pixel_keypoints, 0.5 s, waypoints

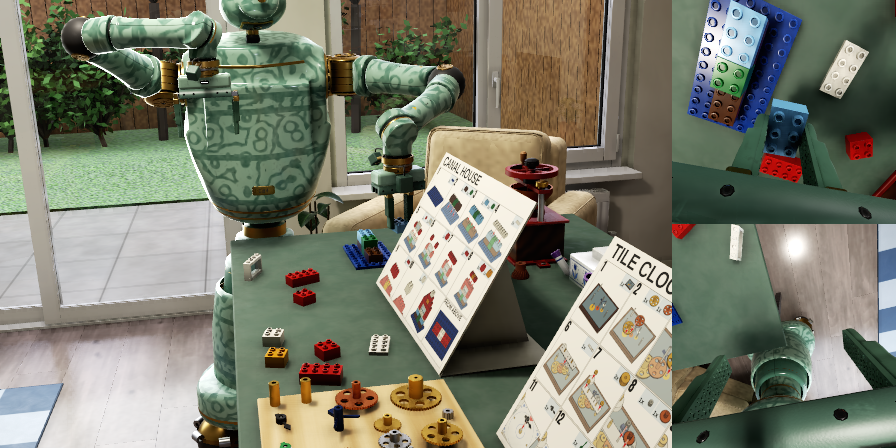R -281 -208 1714, 4 96 28, -99 7 -12, 110. L 142 -4 1734, 5 96 29, 94 -14 31, 30. Base. Camera 560, -4 -96 -27

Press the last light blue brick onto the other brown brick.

R368277500402356500343361500 L533430481544507478527510483 B500500500
